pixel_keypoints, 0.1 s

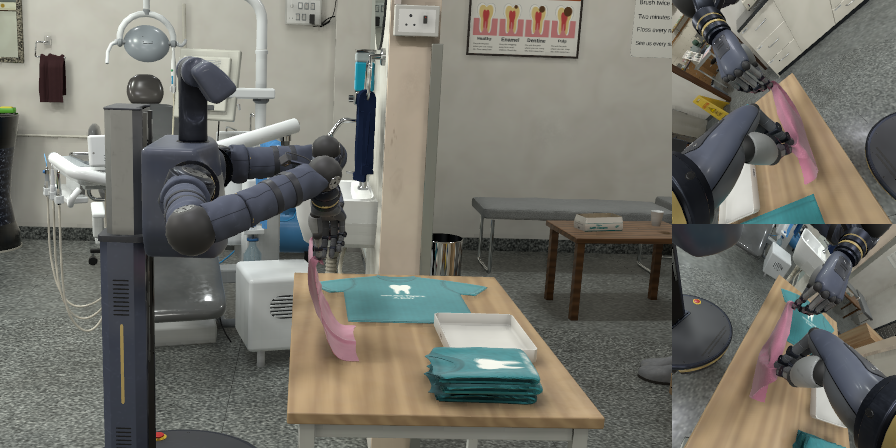R -38 65 1916, -3 98 21, 7 -21 98, 0, tips 14 45 124, 22 53 126, 5 48 124, -13 47 121, -28 49 109. L -41 28 2092, -4 98 21, -5 -21 98, 0, tips 13 -43 124, 22 -51 126, 3 -45 124, -13 -47 122, -27 -49 110. Base. Camera 705, 3 -98 -21

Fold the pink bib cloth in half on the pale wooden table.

R477447497475529497476526497t505535481i496475488m500492496r500500500l500500500 L477429498475500498475503498t507465480i497522489m502507496r500500500l500500500
